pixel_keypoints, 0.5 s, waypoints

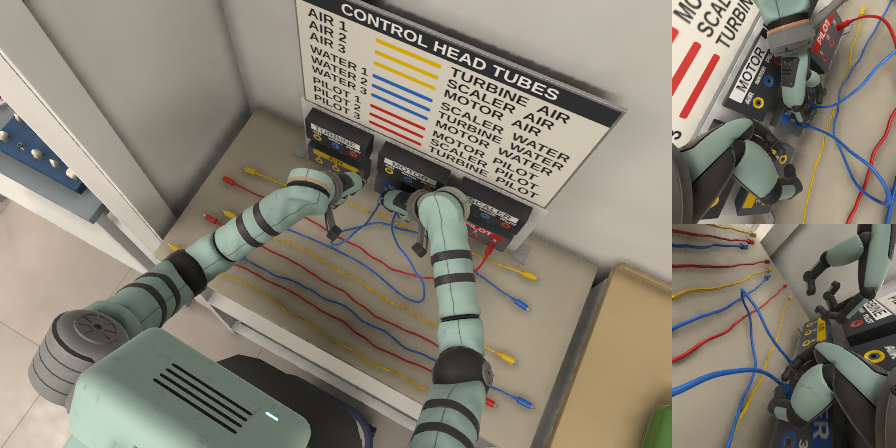R 130 -24 1173, 11 24 96, -80 -55 23, 3, tips 14 28 90, 15 50 91, 5 36 58. L 20 -54 1119, -9 28 96, -77 60 -24, 8, tips 15 -25 90, 15 -54 92, 5 -37 62. Base. Camera 1130, -1 -39 -92

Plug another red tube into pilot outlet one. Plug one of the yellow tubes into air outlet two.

R558458492563487492553477493t500496501i499504501m500501504 L513429501502464502511455500t500500500i500499500m500500500 B500500500
